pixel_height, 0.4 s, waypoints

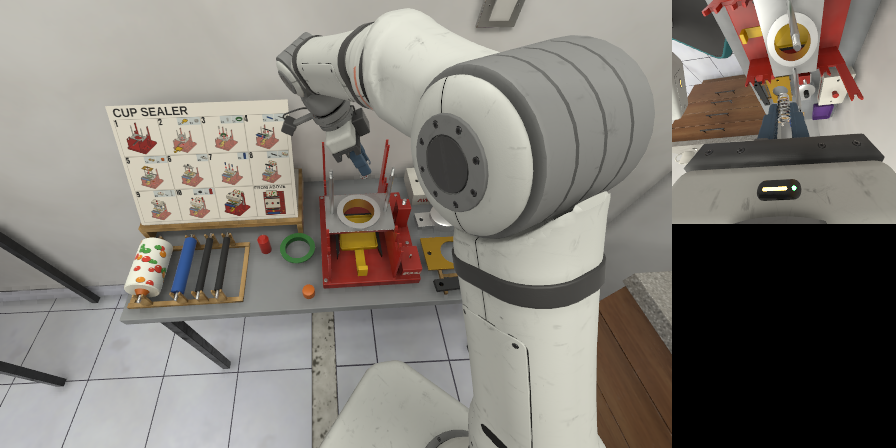R 57 431 468, 46 89 -1, 0 1 100, 16. Base. Head 36 53. Camera 736, 0 80 60, 100 0 0

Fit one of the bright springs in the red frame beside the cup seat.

R329155313501492502492 B500500500
